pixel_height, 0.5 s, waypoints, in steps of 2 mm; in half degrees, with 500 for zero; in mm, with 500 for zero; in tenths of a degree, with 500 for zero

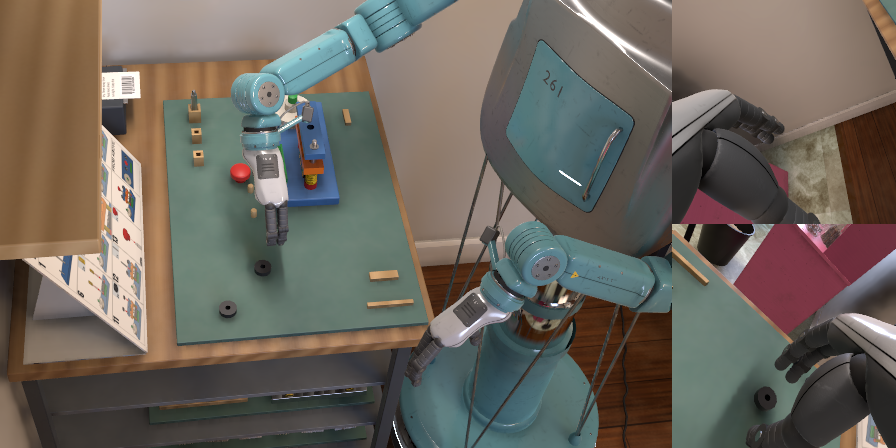R -8 1233 1054, 1 100 -3, 17 -3 -99, 56, tips 15 12 124, 24 85 125, 6 82 125. L 257 1184 770, 0 100 0, 84 0 55, 96, tips 15 12 123, 21 -106 124, 4 -106 125. Base. Camera 2105, 6 76 65, 100 -8 0

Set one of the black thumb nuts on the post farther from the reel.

R260255414499500501491t500505500i500492500m500495500 L444355461500500500500 B500500500
